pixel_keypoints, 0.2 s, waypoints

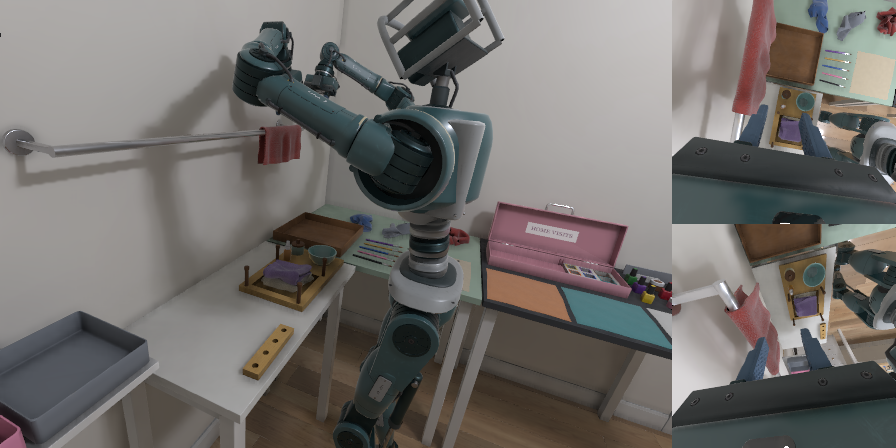R -79 -397 1170, -27 96 5, 92 27 -29, 46. L -149 -337 994, 3 69 73, 91 28 -30, 44. Base. Camera 586, 10 -93 -36

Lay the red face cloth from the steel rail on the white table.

R477281511461328510477332510 L435269519451331518433327518 B500500500
